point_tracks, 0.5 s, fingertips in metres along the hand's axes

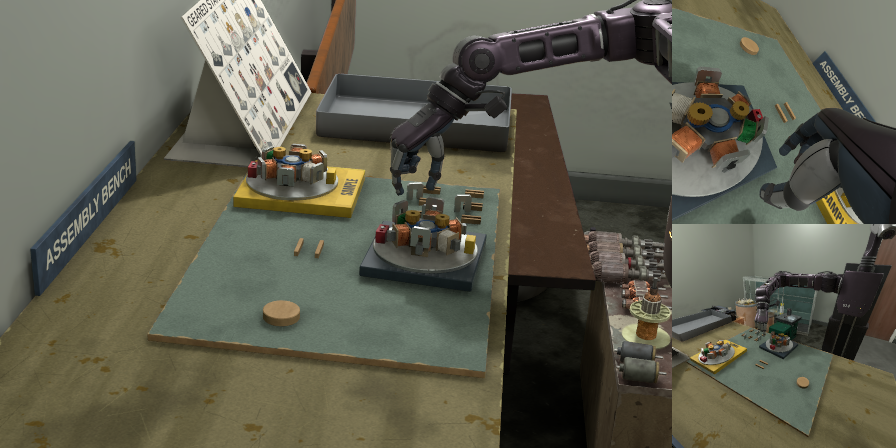R 115 -56 1629, 0 91 42, -94 15 -32, 22, tips 13 15 105, 13 63 106, 5 37 62, -8 34 55, -18 33 49. Base. Camera 734, 3 -90 -43
0: (416.8, 105.9, 1.578)
1: (427.3, 182.3, 1.636)
2: (400.8, 186.2, 1.622)
3 thumb: (0.013, 0.015, 0.105)
4 index: (0.013, 0.063, 0.106)
5 middle: (0.005, 0.037, 0.062)
6 ring: (-0.008, 0.034, 0.055)
7 little: (-0.018, 0.033, 0.049)
base: (0.000, 0.000, 0.000)

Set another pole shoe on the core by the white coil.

0: (436.6, 108.5, 1.643)
1: (444.9, 184.6, 1.693)
2: (416.9, 182.3, 1.697)
6 ring: (-0.008, 0.034, 0.056)
7 little: (-0.017, 0.033, 0.050)
